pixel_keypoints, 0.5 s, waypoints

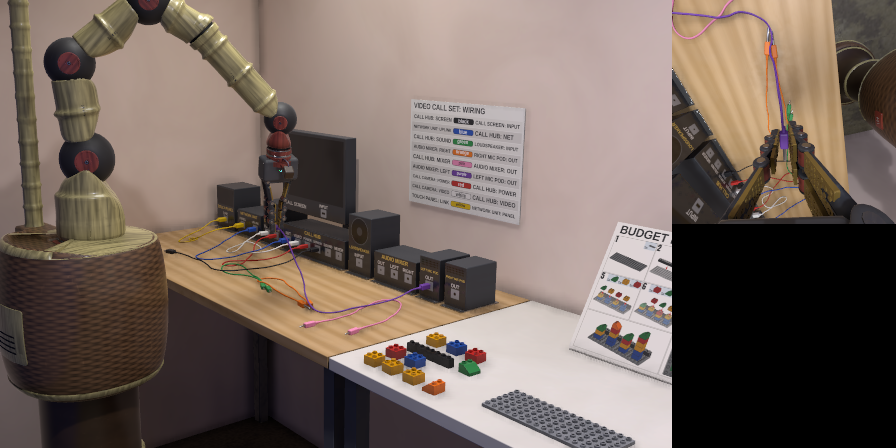R -157 -5 2161, -7 92 38, -91 10 -40, 13. Base. Camera 1451, 0 -98 -21

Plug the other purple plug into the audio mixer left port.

R470386470475454468467454474 B500500500
